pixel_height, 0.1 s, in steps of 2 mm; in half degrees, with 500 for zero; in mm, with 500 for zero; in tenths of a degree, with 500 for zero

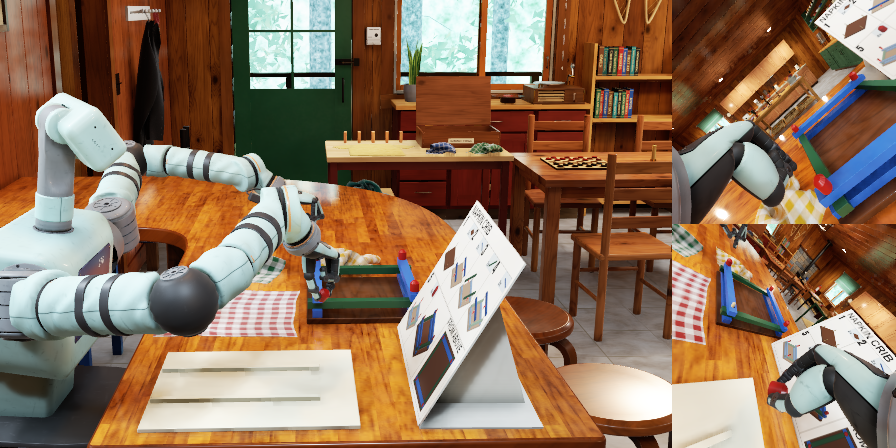R -25 485 1427, 2 100 6, 72 -6 69, 5, tips 13 28 104, 13 54 105, 6 37 54. L -51 495 1904, 34 94 -6, -94 33 -8, 0, tips 18 -37 67, 15 -38 104, 6 -37 63. Base. Camera 1626, 0 24 97, 100 0 0

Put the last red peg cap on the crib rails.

R319286571492492490495t501508498i501493498m500500500 L313229565500500500500t500500500i500498500m500500500 B500500500
